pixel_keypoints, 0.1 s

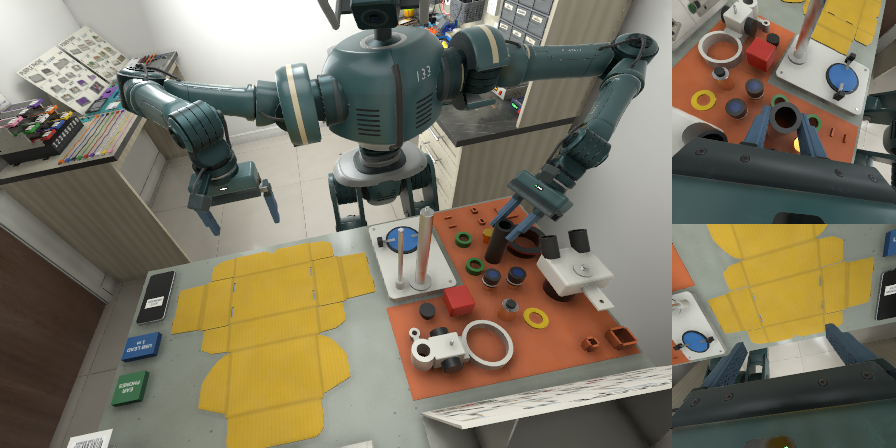R -178 -4 618, 14 67 73, -98 21 0, 110. L 370 11 691, -54 74 39, -39 -64 66, 37. Base. Camera 667, -14 -67 -73

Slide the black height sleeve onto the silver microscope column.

L711435485663496469671505504
